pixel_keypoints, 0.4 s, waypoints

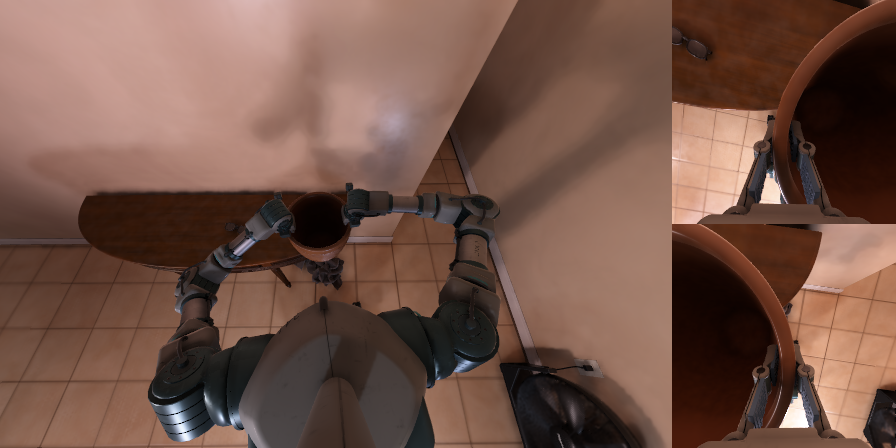R 48 -13 868, -8 23 97, 98 -15 12, 13. L -178 21 847, -4 23 97, 98 -18 8, 13. Base. Head -10 62. Camera 1730, 0 -46 -89

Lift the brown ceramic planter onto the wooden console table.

R515480493509494496515492493 L446496490454506491449507492 B514606457
